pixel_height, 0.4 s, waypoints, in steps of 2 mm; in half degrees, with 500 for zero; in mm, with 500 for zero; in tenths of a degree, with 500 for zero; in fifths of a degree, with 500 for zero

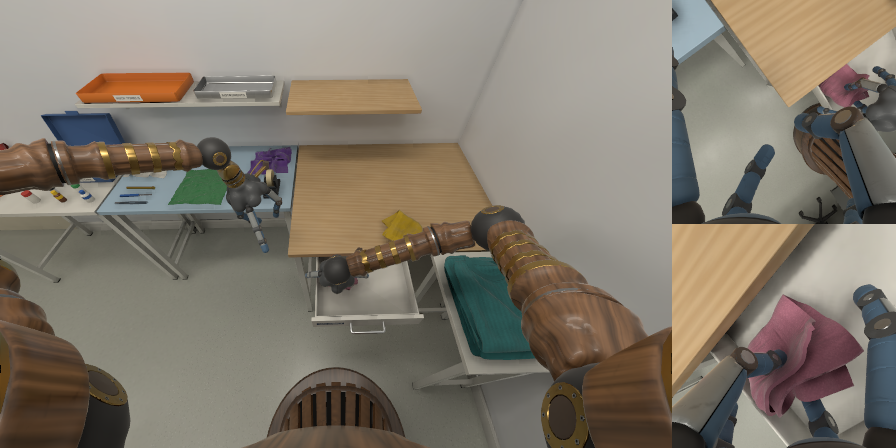R 5 906 440, 0 92 39, -1 39 -92, 8, tips 0 -8 178, 116 0 177, 0 19 180, -115 0 177. L -242 670 549, 26 97 5, 94 -26 20, 44, tips 0 32 179, 146 0 158, 0 -32 179, -146 0 157. Base. Head 0 52. Camera 1659, 0 79 61, 100 0 0

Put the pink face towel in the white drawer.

R336277373492500500492t500526481i499500499m500459469r499500500 L265216495500500500501t500500500i501500500m500500500r501500500 B500500500 E500500
